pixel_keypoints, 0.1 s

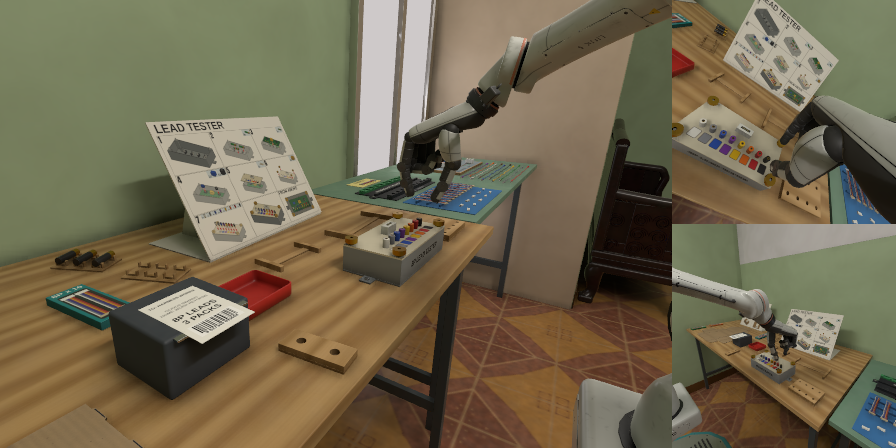R 186 -71 831, -8 94 34, -83 -25 50, 20, tips 21 38 177, 21 96 178, 9 63 101, -14 58 91, -31 56 81. Base. Camera 317, 2 -95 -31

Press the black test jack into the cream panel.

R598333490601424484576417495t500488500i499511500m500500503r500500502l501499503 B500500500
